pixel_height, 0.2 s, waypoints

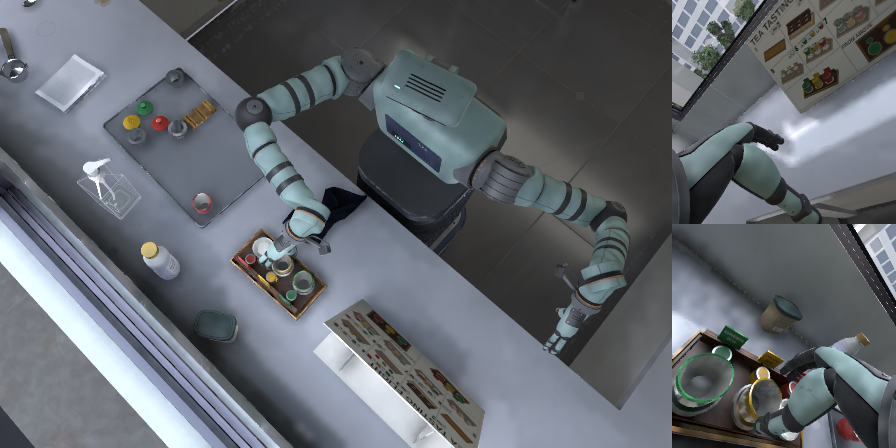R -118 1387 397, 0 100 -1, -89 -1 -45, 59, tips 13 4 105, 18 75 106, 3 76 105. L 549 1335 210, -1 100 0, 40 0 92, 81, tips 13 10 103, 18 -89 104, 3 -89 105. Base. Camera 1479, 2 94 34, 100 -2 0

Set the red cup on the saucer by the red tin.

R257240099500501500507t500498500i500502500m500503500 L552328145499500499500 B500501500
